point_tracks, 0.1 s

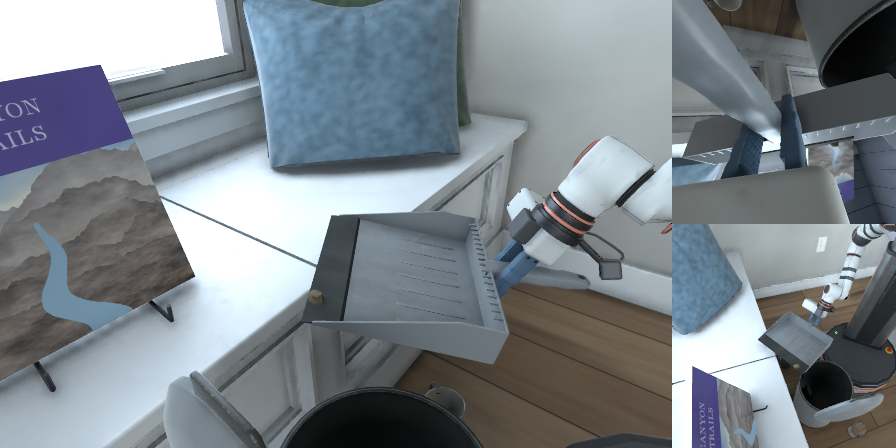R 230 89 629, -46 73 50, -13 50 -85, 24. Camera 925, -5 -86 -50
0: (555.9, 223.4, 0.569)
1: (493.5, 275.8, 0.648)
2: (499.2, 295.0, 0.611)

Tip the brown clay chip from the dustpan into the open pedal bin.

0: (552.5, 220.3, 0.574)
1: (492.4, 280.2, 0.637)
2: (496.5, 289.0, 0.620)
